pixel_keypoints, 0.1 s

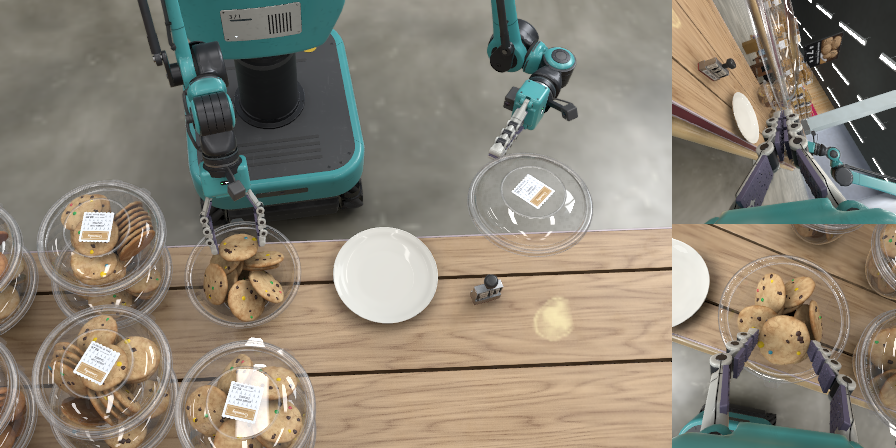R -183 31 1486, 10 85 51, -98 17 -10, 74. L 305 -138 1505, -55 70 -46, -3 -57 -82, 0. Camera 1435, 0 -47 -89

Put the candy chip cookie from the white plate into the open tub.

R391441504425519503378531504 L688329500
